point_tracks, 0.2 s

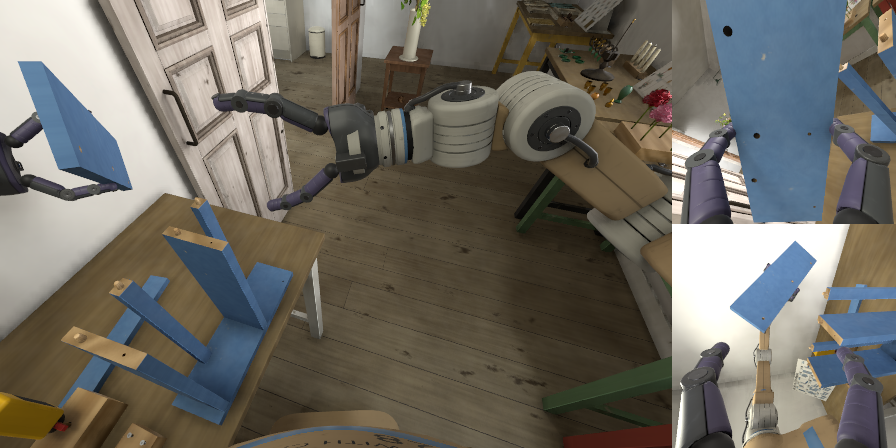R -98 -76 332, -98 11 18, 21 69 70, 126, tips 0 -73 146, 0 71 147. L -404 -119 454, 86 -26 43, 21 96 16, 103, tips 0 59 147, 0 -61 147. Base. Camera 674, 0 -66 -75
0: (352.2, 144.1, 0.311)
1: (225.8, 100.6, 0.281)
2: (276.3, 204.4, 0.383)
3: (0.000, -0.073, 0.146)
4: (0.000, 0.071, 0.147)
10: (-8.3, 164.1, 0.403)
11: (105.7, 188.0, 0.464)
12: (79.5, 114.1, 0.444)
13: (0.000, 0.059, 0.147)
14: (0.000, -0.061, 0.147)
base: (0.000, 0.000, 0.000)

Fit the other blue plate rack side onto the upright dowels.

0: (343.3, 140.0, 0.307)
1: (213.1, 93.7, 0.272)
2: (266.8, 198.9, 0.379)
3: (0.000, -0.072, 0.147)
4: (0.000, 0.072, 0.147)
10: (23.5, 156.8, 0.400)
11: (131.2, 178.3, 0.455)
12: (105.2, 109.1, 0.419)
13: (0.000, 0.014, 0.141)
14: (0.000, 0.005, 0.133)
